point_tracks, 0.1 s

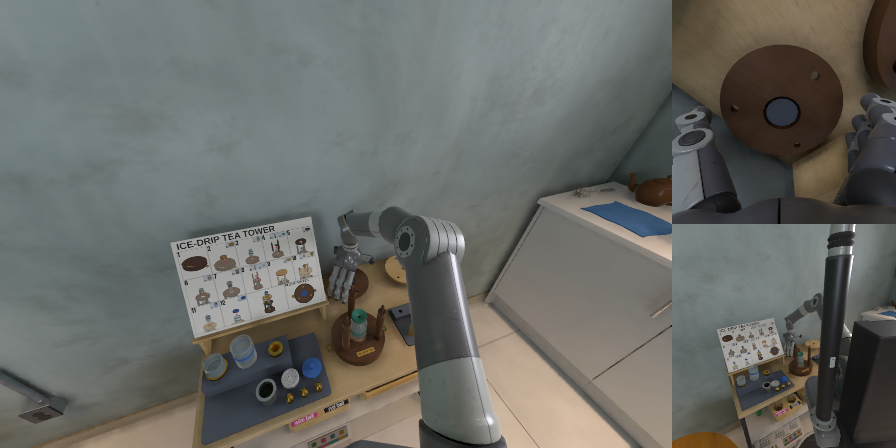R 51 228 984, -1 82 57, -44 51 -74, 152, tips 0 -106 167, 30 104 169, 0 104 169, -30 104 170. Base. Camera 810, 0 -81 -58
0: (348.3, 256.6, 0.915)
1: (355.1, 264.7, 1.047)
2: (338.4, 293.2, 0.920)
3: (0.000, -0.106, 0.167)
4: (0.030, 0.104, 0.169)
5: (0.000, 0.104, 0.169)
6: (-0.030, 0.104, 0.170)
base: (0.000, 0.000, 0.000)

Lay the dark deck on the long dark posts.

0: (348.2, 259.4, 0.924)
1: (354.9, 267.2, 1.056)
2: (338.3, 295.6, 0.929)
3: (0.000, -0.107, 0.168)
4: (0.030, 0.104, 0.170)
6: (-0.030, 0.104, 0.169)
base: (0.000, 0.000, 0.001)
